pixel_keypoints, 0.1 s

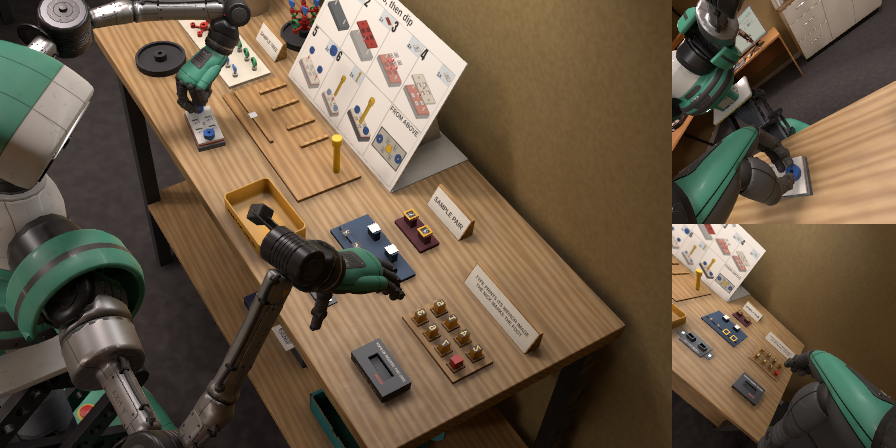R 19 112 1281, -1 66 75, 79 -45 41, 96, tips 15 -12 123, 21 106 124, 4 106 125, -13 107 122, -28 104 102. L -291 -254 1888, -2 67 75, 77 -47 44, 6, tips 15 -36 123, 23 -57 124, 6 -57 123, -11 -43 56, -22 -42 51. Base. Camera 1292, 1 -67 -75

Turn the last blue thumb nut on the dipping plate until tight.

R514534501480644501543586501 L356253503365319502358325503t501499500i500499500m500498501r500500501l501500501 B500500500
